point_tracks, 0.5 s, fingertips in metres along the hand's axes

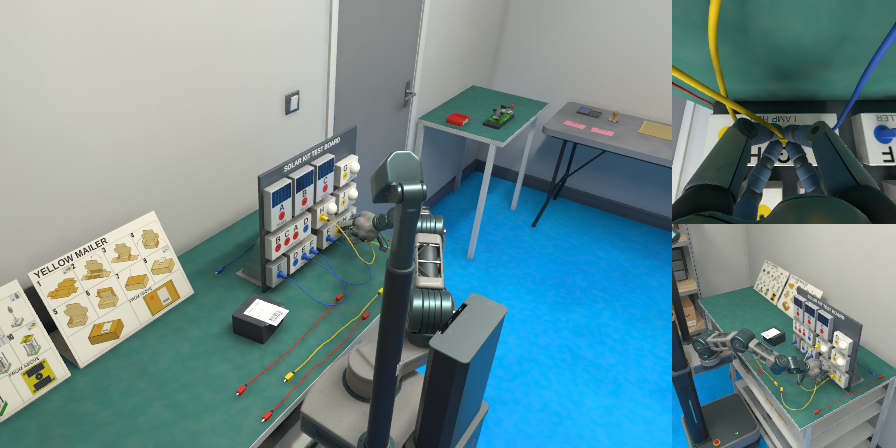R 34 30 2078, -70 20 69, -71 -34 -62, 12, tips 0 -15 158, 12 0 159, 0 16 158, -16 0 157. Base. Camera 1214, 4 -84 -53
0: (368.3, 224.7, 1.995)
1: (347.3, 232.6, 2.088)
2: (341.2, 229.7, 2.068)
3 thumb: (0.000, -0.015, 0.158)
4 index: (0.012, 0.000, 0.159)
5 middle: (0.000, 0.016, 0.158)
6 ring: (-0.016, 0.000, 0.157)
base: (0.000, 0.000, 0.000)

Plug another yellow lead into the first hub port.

0: (366.6, 223.6, 1.995)
1: (344.3, 230.7, 2.084)
2: (340.6, 228.9, 2.071)
3 thumb: (0.000, -0.009, 0.155)
4 index: (0.003, 0.000, 0.156)
6 ring: (-0.013, 0.000, 0.156)
